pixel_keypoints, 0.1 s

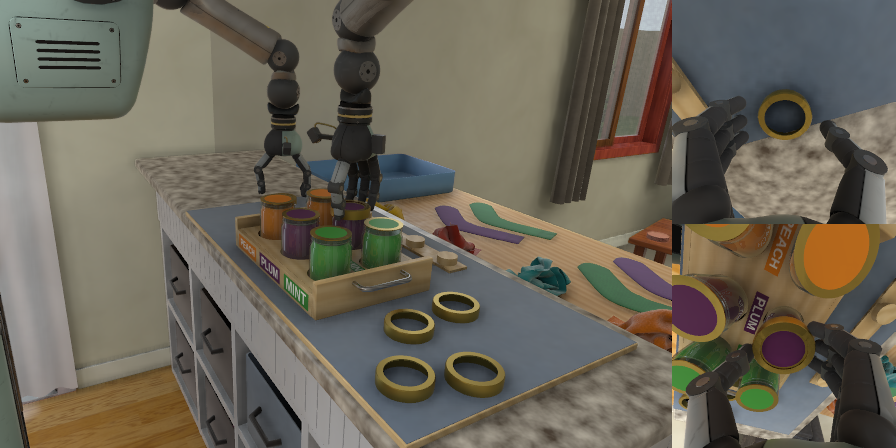R 27 -35 923, -3 94 34, 49 -28 83, 66, tips 0 -42 145, 23 35 147, 0 41 146, -23 34 147. L -132 -90 1271, -4 94 33, -99 0 -13, 86, tips 0 52 145, 23 -51 147, 0 -51 147, -23 -51 146. Camera 399, 4 -94 -34

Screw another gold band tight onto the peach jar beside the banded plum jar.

R517373501504479507523464494t500513498i500493498m500490499r500493499 L447380504426452505466452504t500495500i500503500m500502500r500503500
